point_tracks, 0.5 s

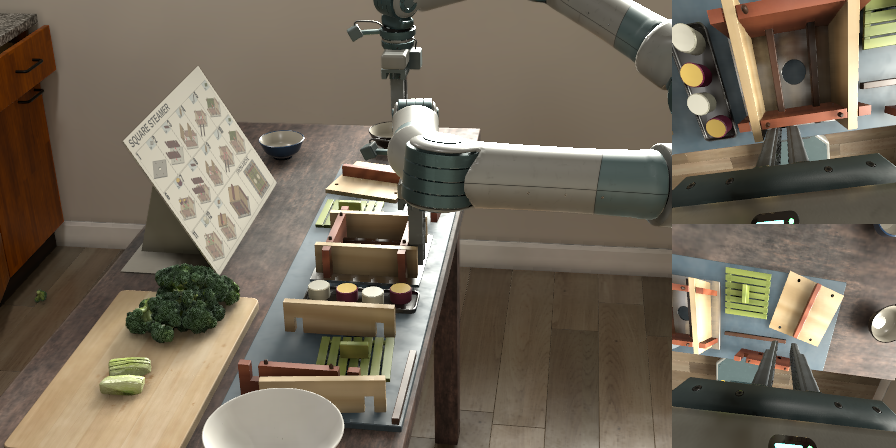R 129 -198 2246, 5 90 44, 20 -44 88, 22. L 146 56 2008, 5 90 44, 20 -44 88, 10. Base. Camera 976, -5 -90 -44
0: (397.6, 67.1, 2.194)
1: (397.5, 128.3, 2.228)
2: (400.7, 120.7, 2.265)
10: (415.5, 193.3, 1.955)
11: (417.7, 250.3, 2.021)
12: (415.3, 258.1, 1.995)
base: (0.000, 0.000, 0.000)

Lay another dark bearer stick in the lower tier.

0: (397.6, 67.1, 2.194)
1: (397.6, 128.3, 2.228)
2: (400.8, 120.6, 2.265)
10: (415.7, 193.0, 1.956)
11: (418.3, 248.8, 2.026)
12: (415.2, 259.1, 1.991)
base: (0.000, 0.000, -0.001)
